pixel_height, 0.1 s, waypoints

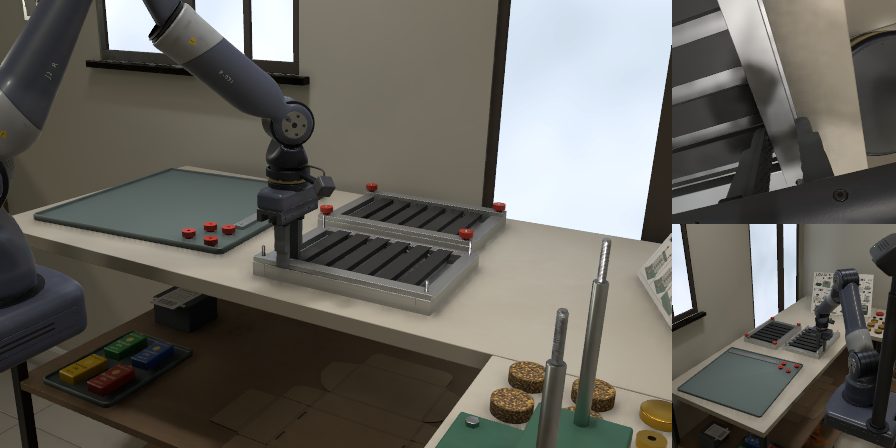R -71 407 1068, 0 100 -1, -48 -1 -88, 24. Base. Camera 445, 0 31 95, 100 -1 0

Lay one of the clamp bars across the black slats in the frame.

R288257038500499499477 B501499500
